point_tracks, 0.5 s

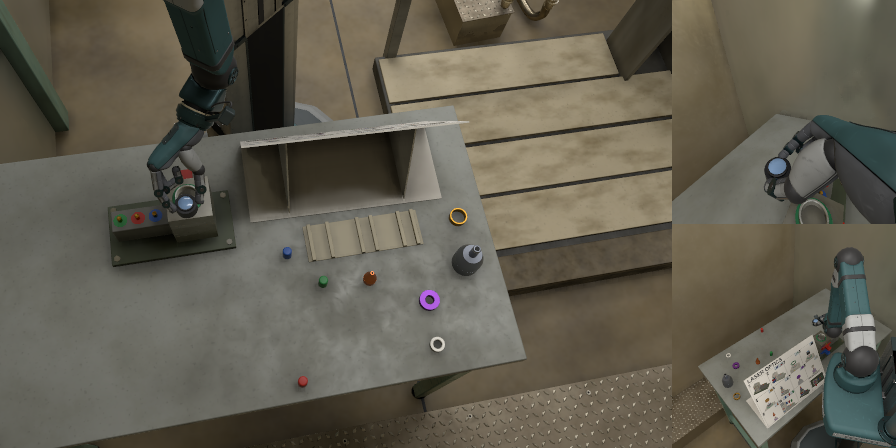R -265 -39 1138, 19 88 43, -94 30 -20, 20, tips 15 22 124, 16 69 126, 6 44 63. Base. Camera 1296, 8 -36 -93
0: (162.4, 136.0, 1.086)
1: (194.3, 197.3, 1.141)
2: (172.0, 203.8, 1.134)
3: (0.015, 0.022, 0.124)
4: (0.016, 0.069, 0.126)
5: (0.006, 0.044, 0.063)
base: (0.000, 0.000, 0.000)

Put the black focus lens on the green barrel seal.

0: (166.1, 120.6, 1.149)
1: (188.7, 181.8, 1.203)
2: (175.4, 184.6, 1.198)
3: (0.016, 0.036, 0.121)
4: (0.017, 0.055, 0.122)
5: (0.006, 0.045, 0.063)
